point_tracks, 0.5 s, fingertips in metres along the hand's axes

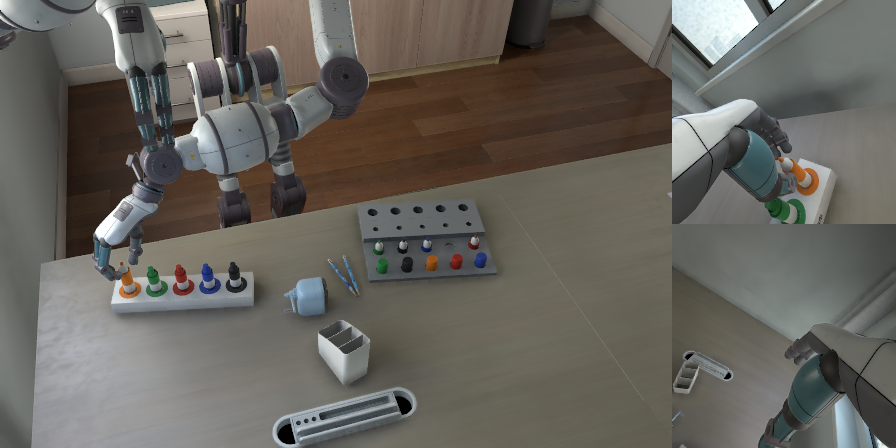R -271 -171 971, -1 71 70, 25 68 -69, 119, tips 21 -14 152, 30 130 154, 6 130 155. L -471 89 1409, -7 79 61, 60 -45 66, 32, tips 22 -32 153, 33 -84 154, 9 -85 155. Camera 1932, 1 -71 -70
0: (141.3, 39.1, 0.887)
1: (155.0, 86.5, 1.019)
2: (160.4, 137.8, 0.924)
3 thumb: (0.021, -0.014, 0.152)
4 index: (0.030, 0.130, 0.154)
5 middle: (0.006, 0.130, 0.155)
10: (114.8, 220.0, 1.336)
11: (131.8, 257.3, 1.426)
12: (112.6, 268.9, 1.392)
13 thumb: (0.022, -0.032, 0.153)
14 index: (0.033, -0.084, 0.154)
15 middle: (0.009, -0.085, 0.155)

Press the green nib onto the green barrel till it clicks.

0: (141.3, 39.3, 0.887)
1: (155.0, 86.7, 1.019)
2: (160.5, 138.0, 0.924)
10: (122.2, 191.4, 1.288)
11: (139.2, 231.8, 1.378)
12: (119.6, 243.1, 1.344)
14 index: (0.034, -0.084, 0.154)
15 middle: (0.009, -0.084, 0.154)
